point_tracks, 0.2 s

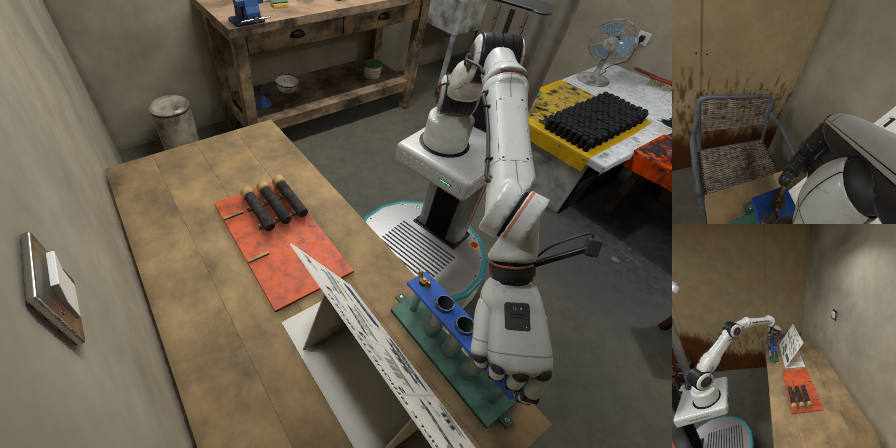R 316 261 631, 22 70 68, -21 72 -66, 22, tips 21 38 177, 21 97 178, 10 64 89, -15 61 79, -31 60 72. Base. Camera 782, 3 -67 -74
0: (527.0, 340.3, 0.549)
1: (515.8, 361.7, 0.645)
2: (518.7, 385.5, 0.618)
3: (0.021, 0.038, 0.177)
4: (0.021, 0.097, 0.178)
5: (0.010, 0.064, 0.089)
6: (-0.015, 0.061, 0.079)
7: (-0.031, 0.060, 0.072)
base: (0.000, 0.000, 0.000)

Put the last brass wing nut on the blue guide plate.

0: (527.0, 340.7, 0.550)
1: (515.8, 361.5, 0.646)
2: (518.8, 386.4, 0.618)
3: (0.021, 0.036, 0.177)
4: (0.021, 0.098, 0.178)
6: (-0.015, 0.062, 0.079)
7: (-0.030, 0.060, 0.072)
